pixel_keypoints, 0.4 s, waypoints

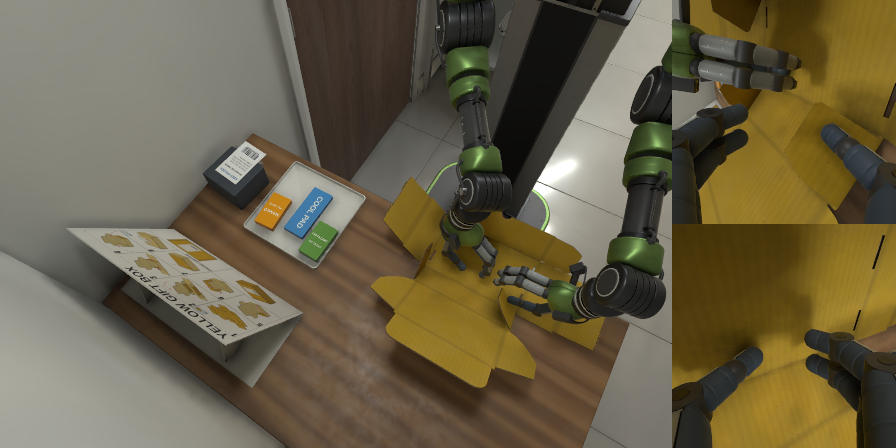R 309 97 991, 38 73 56, 76 10 -64, 34, tips 0 -26 145, 12 25 147, -12 25 147. L 358 136 907, -66 -8 75, 52 67 53, 60, tips 0 40 146, 12 -37 146, -12 -37 146. Base. Camera 979, -9 -46 -88

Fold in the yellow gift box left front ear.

R621507509618561515649568502t500480503i500500500m500500500 L774609478714616479701585480t500499499i500500500m500500500 B500500500
